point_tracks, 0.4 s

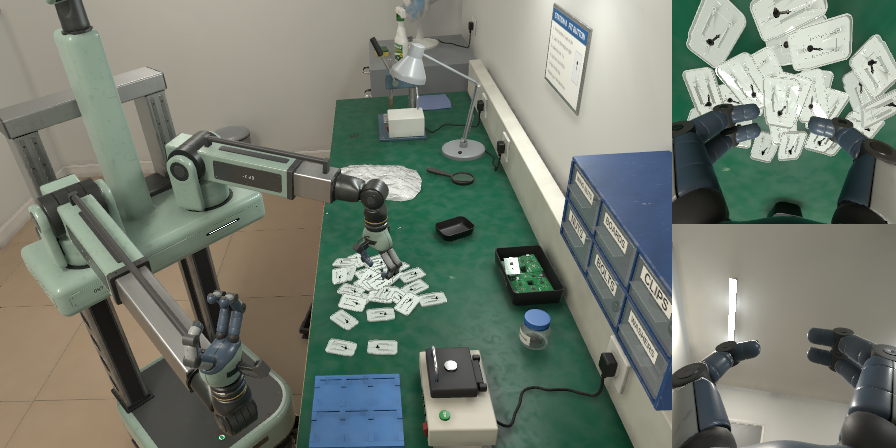R -197 130 835, -9 -84 -54, 33 -53 78, 46, tips 0 -32 130, 12 30 130, -12 31 131. L 118 129 1499, 9 84 54, -65 -36 67, 48, tips 0 33 129, 12 -32 130, -12 -32 131. Camera 1738, -9 -84 -54
0: (221.5, 362.8, 0.899)
1: (194.5, 322.3, 0.809)
2: (216.9, 294.0, 0.860)
3: (0.000, -0.032, 0.130)
4: (0.012, 0.030, 0.130)
5: (-0.012, 0.031, 0.131)
10: (375.8, 234.1, 1.434)
11: (369.3, 265.0, 1.521)
12: (386.5, 275.4, 1.476)
13: (0.000, 0.033, 0.129)
14: (0.012, -0.032, 0.130)
15: (-0.012, -0.032, 0.131)

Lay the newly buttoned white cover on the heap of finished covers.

0: (221.5, 362.7, 0.899)
1: (194.4, 322.3, 0.809)
2: (216.9, 294.0, 0.860)
4: (0.012, 0.031, 0.130)
10: (367.0, 200.0, 1.384)
11: (360.7, 233.9, 1.471)
12: (378.4, 243.8, 1.426)
